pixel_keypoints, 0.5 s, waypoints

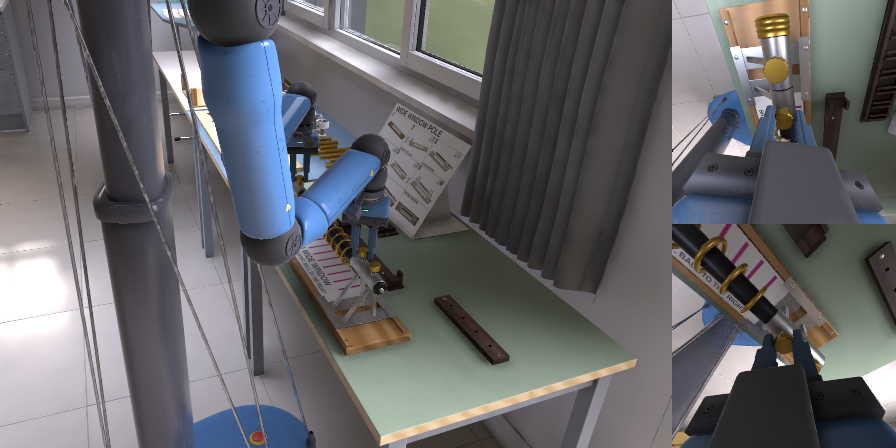R 59 56 1247, -4 89 46, 99 11 -12, 24. L -100 -131 1585, -4 89 46, 100 0 9, 24. Base. Camera 781, 4 -88 -46

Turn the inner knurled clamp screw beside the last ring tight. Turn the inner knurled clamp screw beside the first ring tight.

R530462500524531510528543490 L464365500466432490461425510 B500500500
